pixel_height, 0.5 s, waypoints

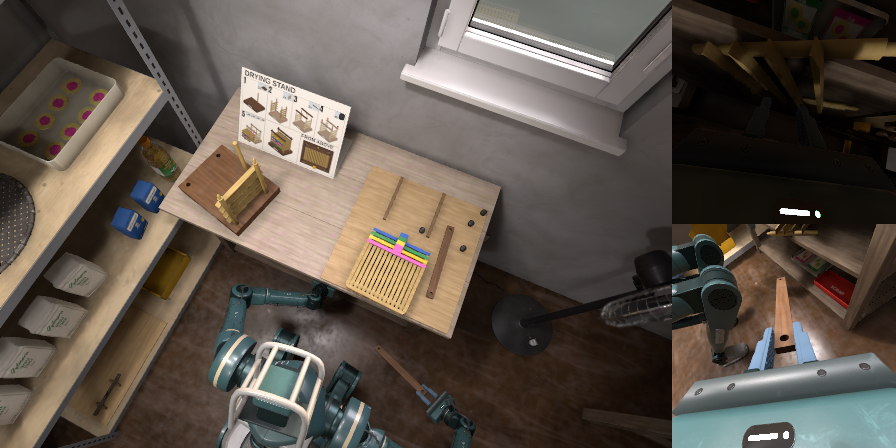R 349 1700 -73, -60 54 59, 75 10 66, 26. L -9 1779 417, 41 63 66, -89 11 44, 36. Base. Camera 1850, 0 93 36, 100 0 0

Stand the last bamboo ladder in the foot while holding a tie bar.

R421390150500500500474 L335276051516445509500
